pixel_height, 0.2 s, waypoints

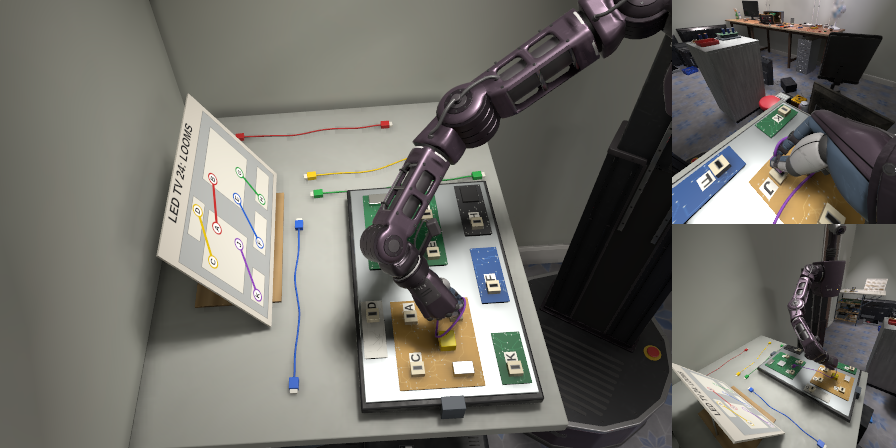R 166 933 559, 50 80 33, 38 14 -91, 0, tips 14 32 105, 16 43 106, 5 38 53, -9 36 47, -18 35 43. Base. Camera 1040, -5 78 63, 100 6 0

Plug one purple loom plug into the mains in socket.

R457302104503495500500t500513495i501487495m500500501r501499500l500500500 B500500500
